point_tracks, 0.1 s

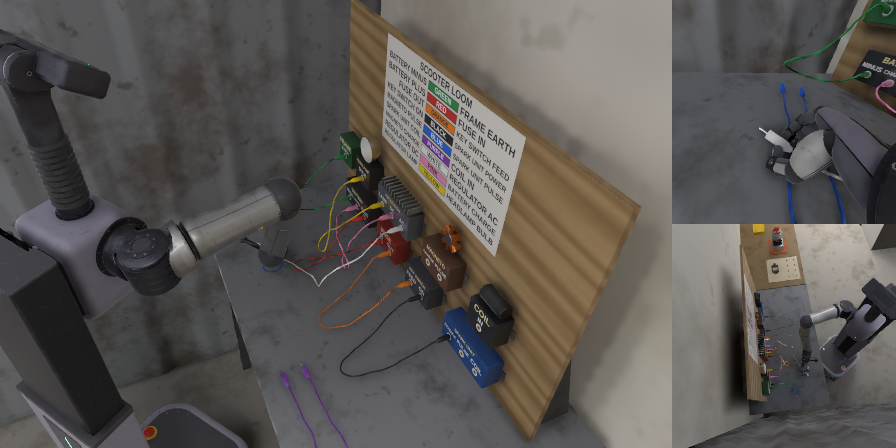R -204 77 1556, -46 38 80, 54 -60 59, 3, tips 15 27 90, 15 48 92, 5 36 62, -8 33 55. Base. Camera 1062, 0 -76 -65
0: (281.0, 234.4, 1.460)
1: (262.9, 251.7, 1.550)
2: (267.7, 246.7, 1.563)
3: (0.015, 0.027, 0.090)
4: (0.015, 0.048, 0.092)
5: (0.005, 0.036, 0.062)
6: (-0.008, 0.033, 0.055)
base: (0.000, 0.000, 0.000)

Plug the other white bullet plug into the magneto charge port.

0: (281.0, 234.8, 1.461)
1: (263.2, 251.8, 1.551)
2: (267.4, 247.5, 1.563)
3: (0.015, 0.031, 0.088)
4: (0.016, 0.043, 0.089)
5: (0.005, 0.036, 0.060)
6: (-0.008, 0.034, 0.054)
